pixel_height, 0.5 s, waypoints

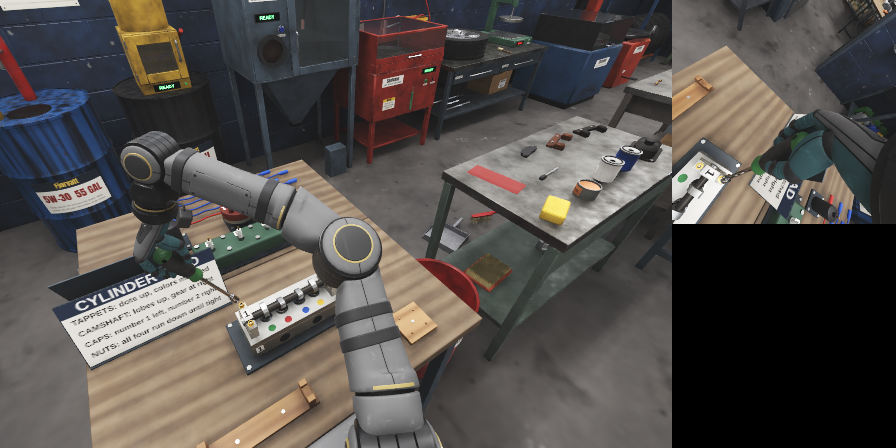R -290 451 405, 31 93 21, -83 37 -41, 23, tips 13 21 104, 20 55 105, 5 58 105. Base. Camera 754, 0 65 76, 100 0 0

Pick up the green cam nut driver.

R182270291500499503486t503528489i498488496m500485494 B500500500
